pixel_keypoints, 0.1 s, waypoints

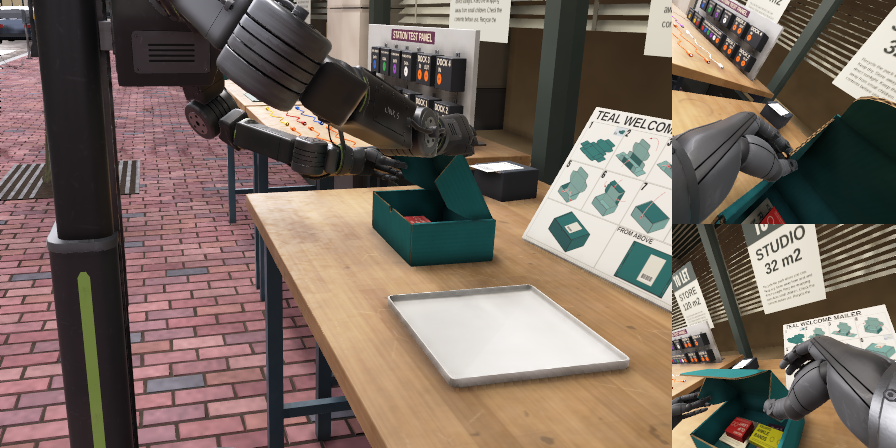R 172 -136 1150, -7 20 98, 94 -32 14, 44, tips 12 11 104, 17 68 105, 3 67 105, -11 68 102, -23 69 92. L 141 -125 1462, 93 30 -22, -30 28 -91, 1, tips 13 -31 105, 18 -45 105, 2 -45 106, -11 -42 102, -23 -43 91. Base. Camera 1236, 1 -96 -29

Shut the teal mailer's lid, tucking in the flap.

R621310518586373511622354514t500500500i500500500r500500500l500500500 L513388500565412502567410498t500485495i499507497m502512494r500501500l500500500 B500500500
